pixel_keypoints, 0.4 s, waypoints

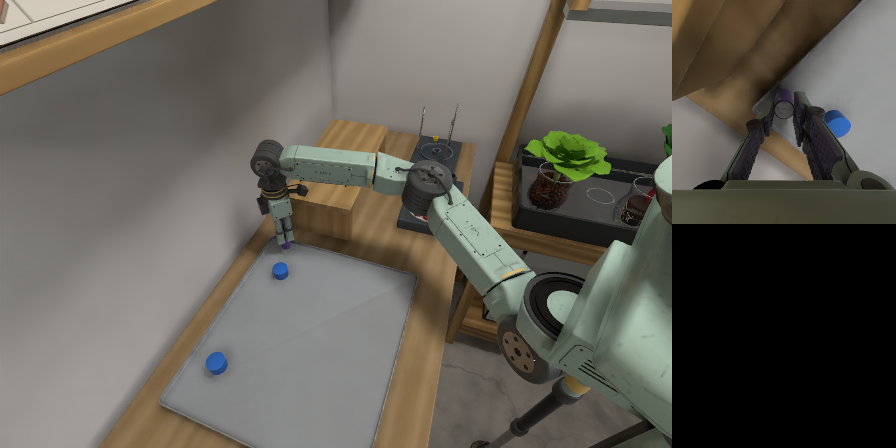R -148 25 967, 3 71 71, 43 63 -65, 24. Base. Camera 762, -3 -70 -71

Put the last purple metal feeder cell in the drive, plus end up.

R445403412449455418453466422
